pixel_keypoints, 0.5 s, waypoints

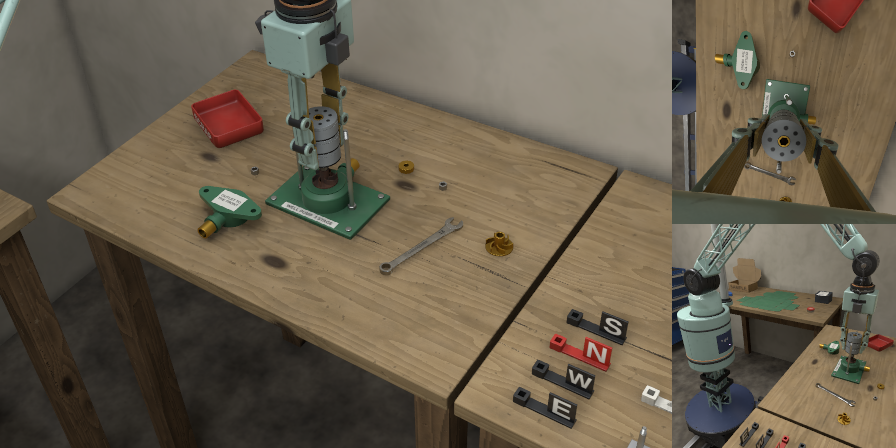R -24 -132 1467, 8 74 67, 58 -58 58, 58. Camera 997, -8 -75 -66

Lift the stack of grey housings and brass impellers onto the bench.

R471242466466357470491325466
